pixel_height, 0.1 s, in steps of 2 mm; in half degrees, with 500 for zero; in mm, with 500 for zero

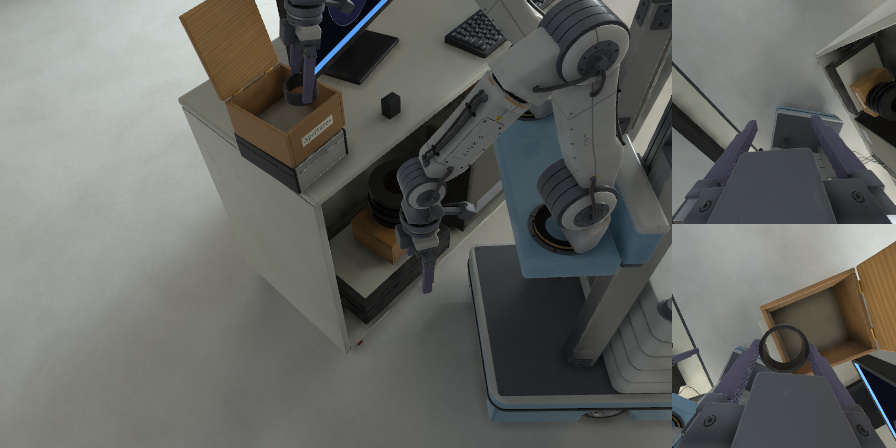R -140 647 867, -19 98 -8, -35 0 94, 66. L 64 878 576, 0 100 0, -23 0 97, 80. Camera 1753, -9 78 62, 99 11 0

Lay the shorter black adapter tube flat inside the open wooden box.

R282078546500510501490 L418267437
